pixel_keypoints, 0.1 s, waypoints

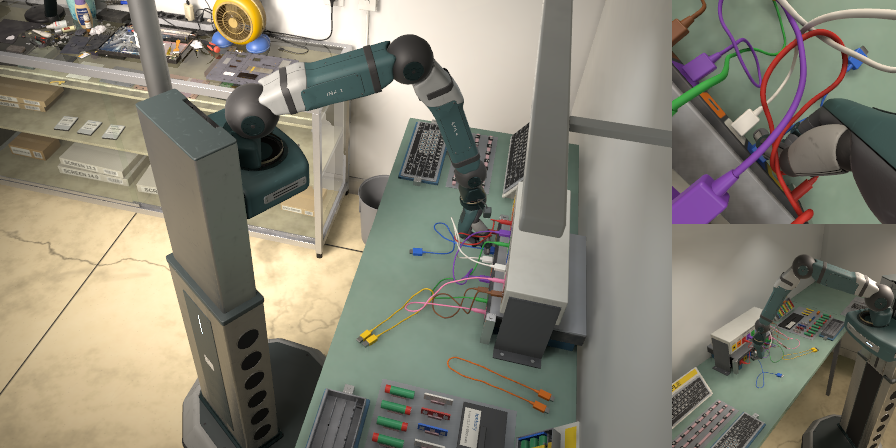R 405 46 1667, 76 50 42, -64 48 60, 0, tips 51 56 111, 20 52 122, 5 40 64. Base. Camera 1255, 0 -72 -69

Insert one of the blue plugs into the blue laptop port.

R626491499662521498653528501t485493508i501496499m501501501 B500500500
